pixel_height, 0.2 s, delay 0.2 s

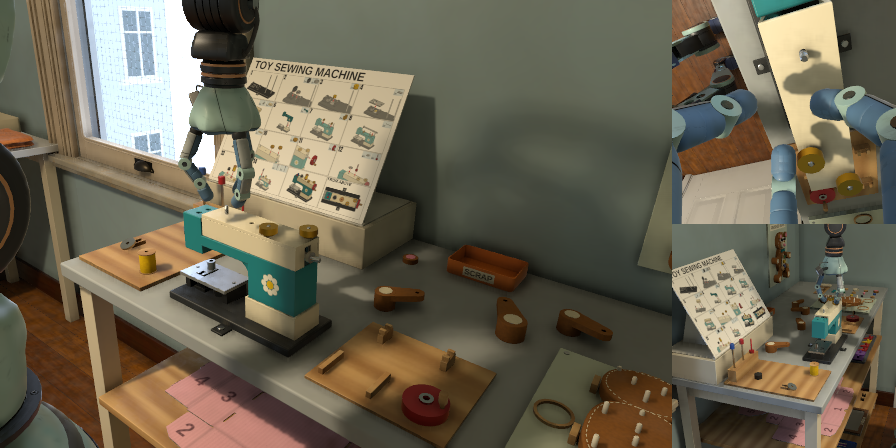R -145 238 709, 0 100 1, 99 0 14, 40, tips 0 -28 146, 24 14 147, -25 14 147. Base. Camera 435, 2 37 93, 100 -5 0

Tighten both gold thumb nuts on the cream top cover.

R249196198500494500481t500505499i493496498m507496498 B500500500
